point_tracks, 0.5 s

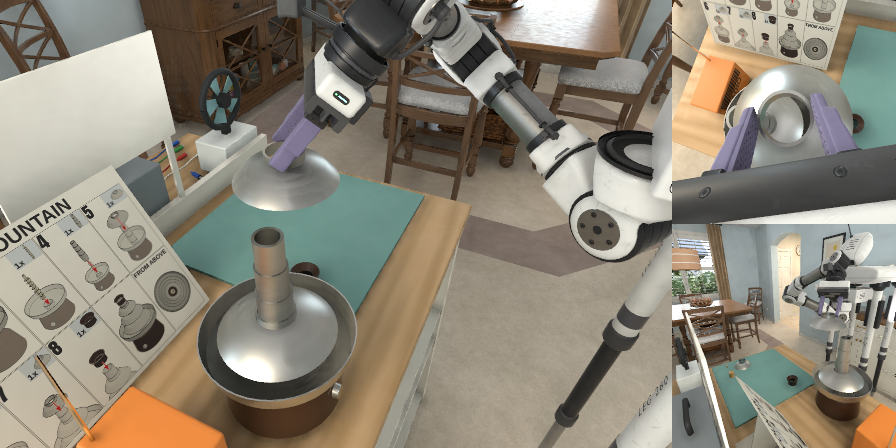R -64 -93 539, -62 63 46, -5 -62 79, 50. Base. Camera 654, 0 -79 -62
0: (345.2, 66.9, 0.484)
1: (280.7, 160.8, 0.511)
2: (283.3, 132.7, 0.566)
base: (0.000, 0.000, 0.000)

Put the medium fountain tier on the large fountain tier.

0: (329.0, 119.8, 0.454)
1: (265.5, 218.4, 0.478)
2: (261.4, 189.6, 0.521)
